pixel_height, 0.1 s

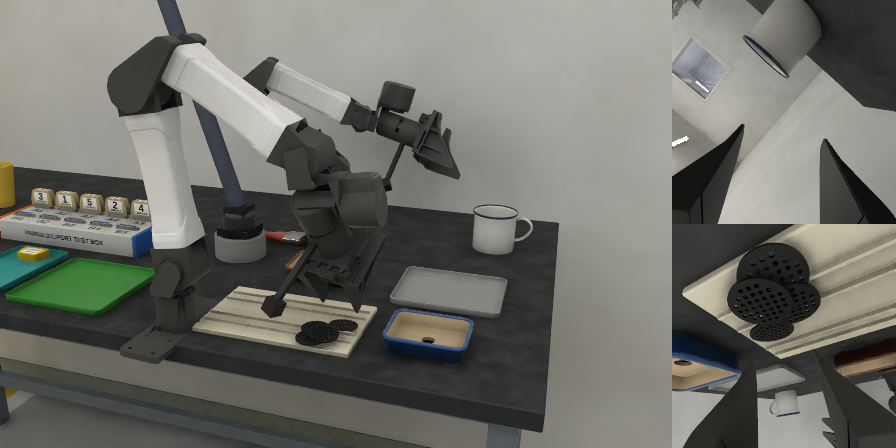R 7 436 919, 31 80 51, -84 -2 55, 58. L 248 352 1391, 83 23 -50, 35 49 80, 75. Camera 487, 0 32 95, 100 -1 0

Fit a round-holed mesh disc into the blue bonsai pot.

R341304046499500498499 L451169134
